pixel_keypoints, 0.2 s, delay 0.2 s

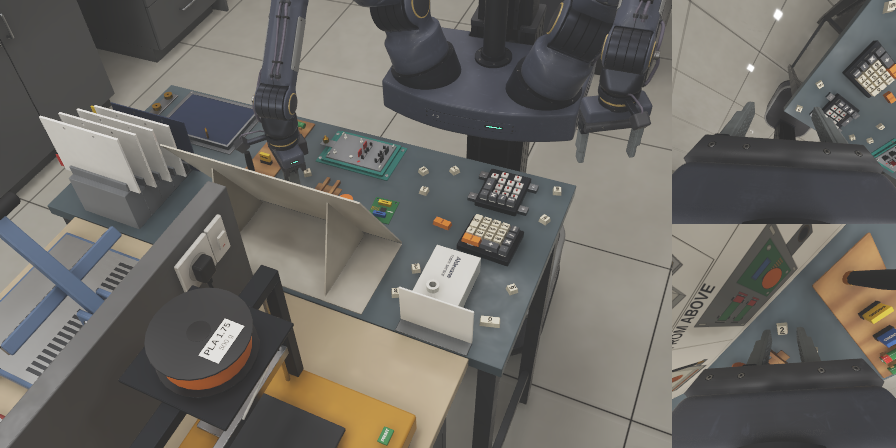R -96 -90 1566, 10 68 73, -40 -64 65, 36. L 505 -134 1333, 11 67 73, -99 10 6, 83. Camera 1106, -11 -68 -73

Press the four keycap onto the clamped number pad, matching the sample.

R447376500 L735368542715447532738430547
